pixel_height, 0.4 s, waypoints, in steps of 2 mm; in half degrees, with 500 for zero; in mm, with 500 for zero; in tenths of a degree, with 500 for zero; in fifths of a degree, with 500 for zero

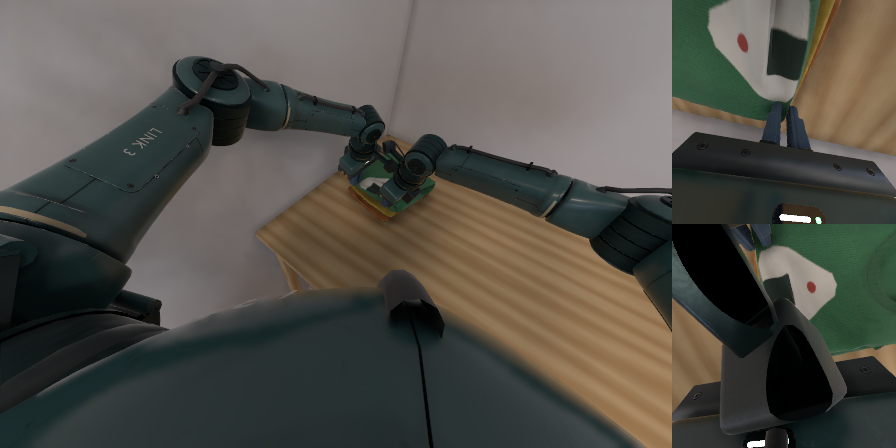R 143 453 428, -12 94 33, 75 -13 65, 13. L 58 456 516, -4 97 25, -75 14 -65, 10. Base. Head 14 53. Camera 1280, 0 79 61, 100 0 0

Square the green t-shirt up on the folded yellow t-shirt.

R385201413498500502530 L353180412498500502519 B500500500
